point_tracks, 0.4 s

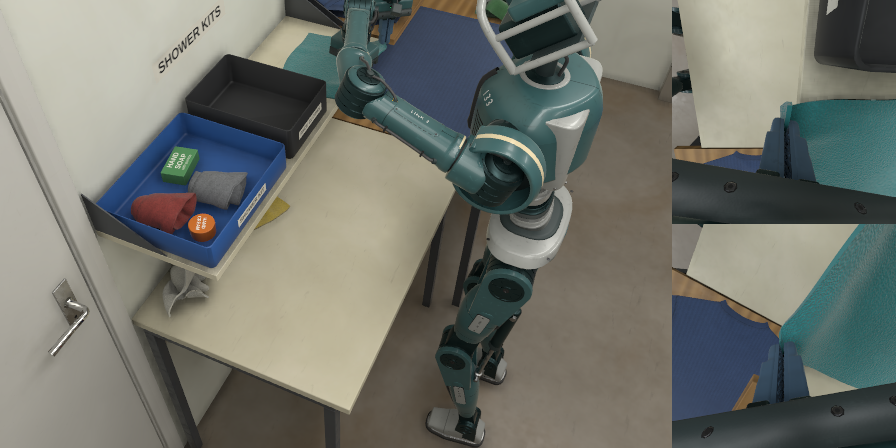R 128 -492 1856, -7 68 73, -94 19 -28, 3. L 36 -350 1735, -8 67 74, -82 -47 33, 3. Base. Camera 2255, -1 -65 -76
0: (389.3, -4.2, 1.769)
1: (387.3, 36.9, 1.860)
2: (379.4, 37.9, 1.853)
10: (354.3, 40.3, 1.646)
11: (345.6, 80.0, 1.739)
12: (353.2, 83.7, 1.732)
base: (0.000, 0.000, 0.000)

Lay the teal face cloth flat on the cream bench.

0: (400.6, 0.2, 1.756)
1: (399.0, 41.0, 1.847)
2: (390.5, 42.1, 1.841)
10: (367.2, 45.4, 1.635)
11: (358.6, 85.3, 1.728)
12: (366.5, 89.2, 1.720)
